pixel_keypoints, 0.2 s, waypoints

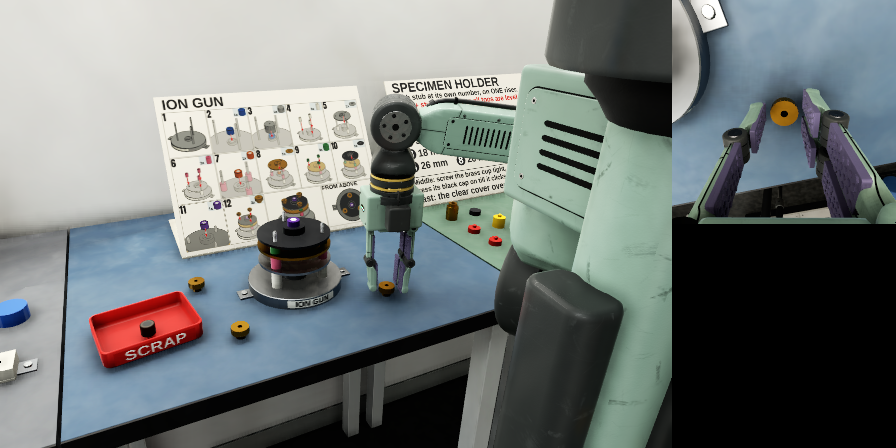R 80 85 770, -1 92 40, 98 -7 16, 33. Base. Camera 418, 1 -92 -40

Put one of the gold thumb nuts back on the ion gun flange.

R553474500538580502561577498 B500500500
